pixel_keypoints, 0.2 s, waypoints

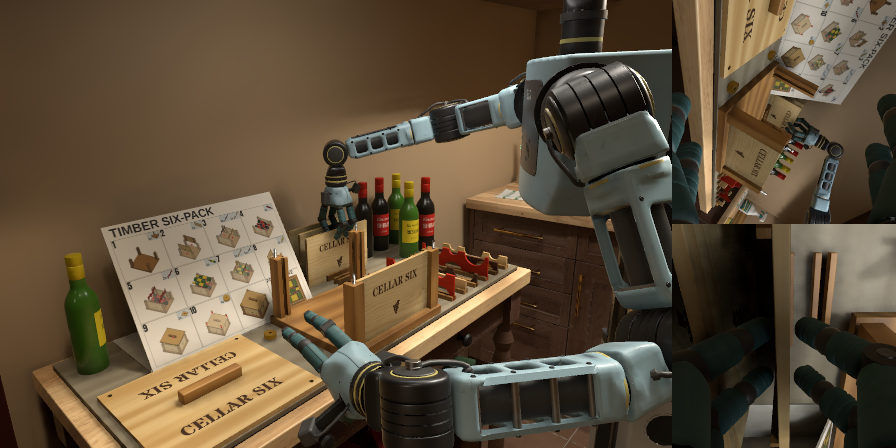R 5 24 1366, 3 96 27, 72 17 -68, 12, tips 19 -14 131, 19 15 131, -19 14 131, -19 -15 131. L -13 191 659, -40 8 91, -51 -85 -14, 112, tips 19 66 131, 19 -66 131, -19 -66 131, -19 66 131. Base. Camera 533, -3 -96 -27

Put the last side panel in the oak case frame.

R499448500498510498504512502t500505500i500494500m500494500r500506500 B500500500
